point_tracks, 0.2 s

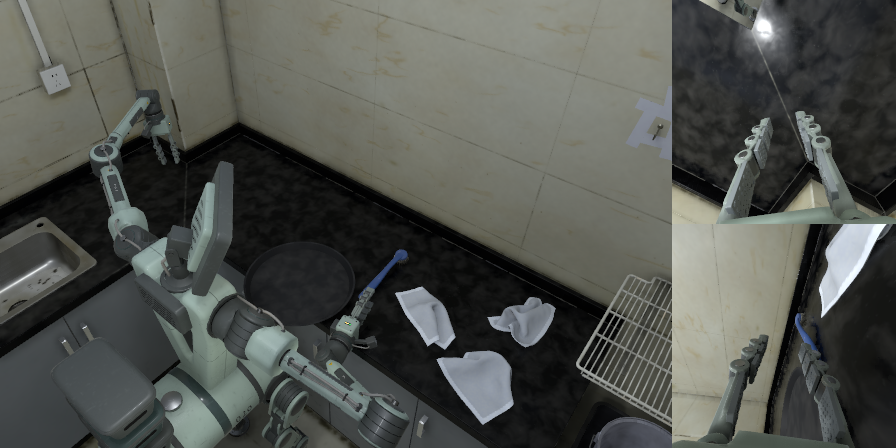R 94 224 1552, 46 -58 67, -2 75 66, 48. L -616 -244 1955, 12 79 61, -99 8 8, 37. Camera 2027, -1 -74 -68
0: (348.8, 328.1, 1.471)
1: (367.8, 291.3, 1.529)
2: (366.3, 306.6, 1.574)
10: (158.4, 128.0, 1.882)
11: (161.2, 157.8, 1.957)
12: (176.2, 156.3, 1.953)

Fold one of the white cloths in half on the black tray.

0: (366.6, 319.5, 1.465)
1: (392.0, 289.5, 1.527)
2: (387.5, 306.4, 1.567)
10: (158.3, 128.0, 1.882)
11: (161.1, 157.8, 1.957)
12: (176.1, 156.3, 1.952)
